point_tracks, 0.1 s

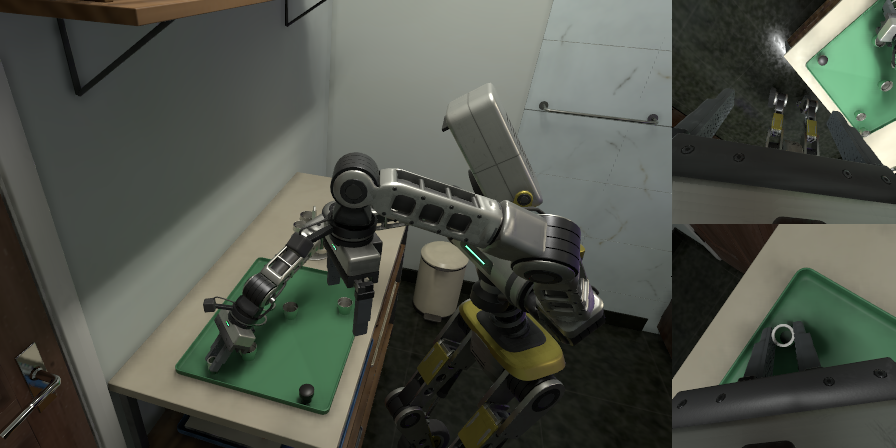R -287 322 1053, -55 82 16, -50 -47 73, 23. L 16 120 704, -5 85 52, -33 -50 80, 110. Base. Camera 869, 5 -85 -52
0: (238.8, 320.0, 1.034)
1: (215.1, 366.7, 1.037)
2: (209.7, 354.1, 1.068)
10: (350.0, 235.3, 0.642)
11: (331.8, 274.9, 0.756)
12: (360.4, 328.3, 0.652)
base: (0.000, 0.000, 0.000)

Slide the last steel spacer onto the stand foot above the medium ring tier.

0: (238.6, 317.8, 1.030)
1: (214.2, 363.1, 1.037)
2: (210.1, 353.4, 1.061)
10: (350.0, 235.4, 0.642)
11: (331.8, 274.9, 0.756)
12: (360.4, 328.3, 0.652)
